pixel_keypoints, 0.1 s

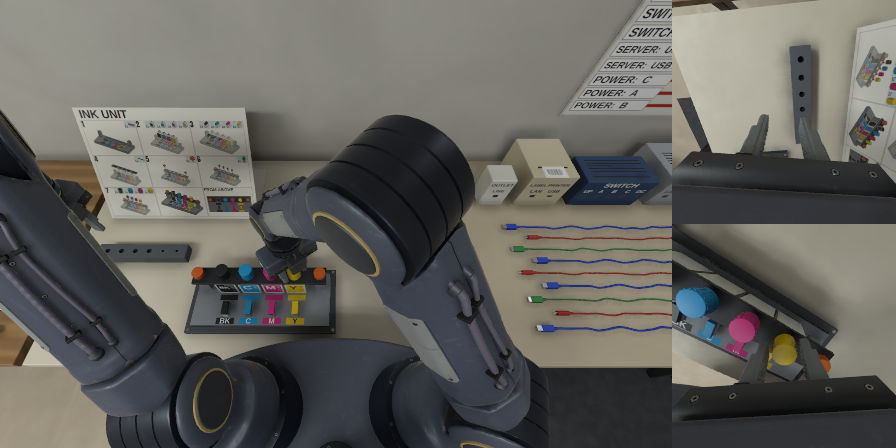R -95 105 691, 1 54 84, 81 -50 32, 38. L -526 25 663, 0 54 84, 18 -83 53, 38. Base. Head 0 57. Camera 1545, 0 -54 -84

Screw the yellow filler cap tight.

R449530499451585492463552506 L212466500 B500500500
